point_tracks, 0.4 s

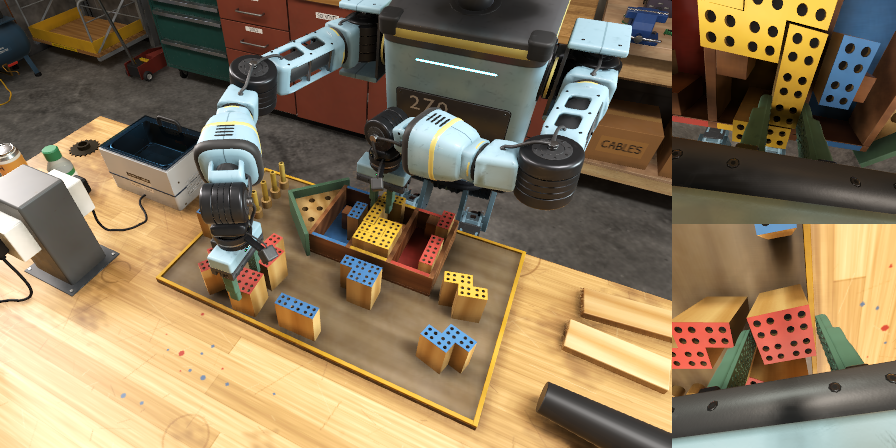R -181 112 894, 2 71 71, -38 66 -65, 64. L 106 -44 1041, 2 70 72, -88 -33 34, 26. Base. Camera 800, -2 -71 -71
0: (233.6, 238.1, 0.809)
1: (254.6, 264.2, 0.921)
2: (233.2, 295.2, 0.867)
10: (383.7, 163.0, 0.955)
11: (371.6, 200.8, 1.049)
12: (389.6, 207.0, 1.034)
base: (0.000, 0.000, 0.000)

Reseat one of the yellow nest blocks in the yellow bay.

0: (233.6, 238.2, 0.809)
1: (254.6, 264.2, 0.921)
2: (233.2, 295.2, 0.867)
10: (382.9, 162.8, 0.956)
11: (372.9, 201.5, 1.048)
12: (386.7, 205.9, 1.036)
